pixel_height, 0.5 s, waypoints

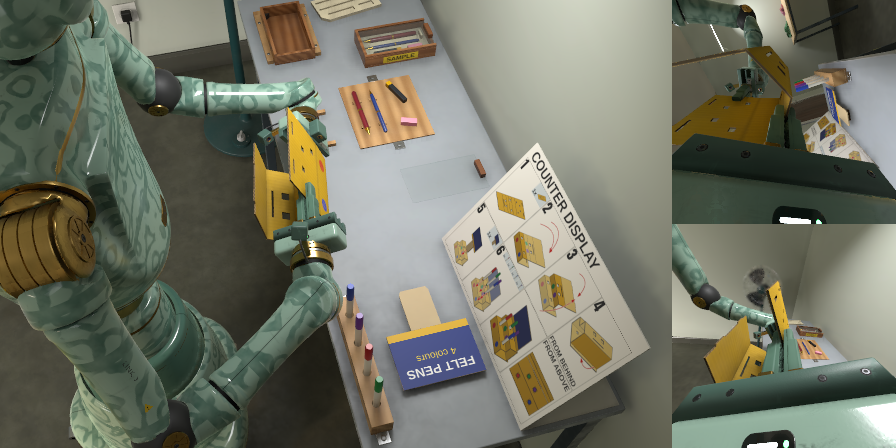R -49 986 746, -8 -2 100, 91 -40 6, 3. L -54 1100 873, 10 -1 -99, 55 84 5, 3. Base. Camera 1268, 0 82 57, 100 0 0

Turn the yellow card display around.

R315197280499499494498 L315174183496499545497 B500500500
